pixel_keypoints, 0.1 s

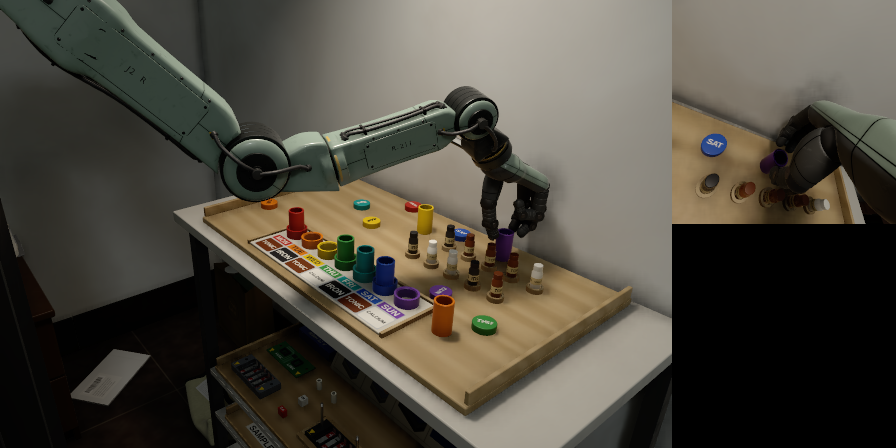R 313 8 1045, 0 91 42, 92 -17 36, 35, tips 20 29 148, 31 83 150, 8 83 149, -13 48 80. Base. Camera 528, 0 -91 -43

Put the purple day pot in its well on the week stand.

R676418503657513504678507502t500503500i500495500m500496500r500500500 B500500500
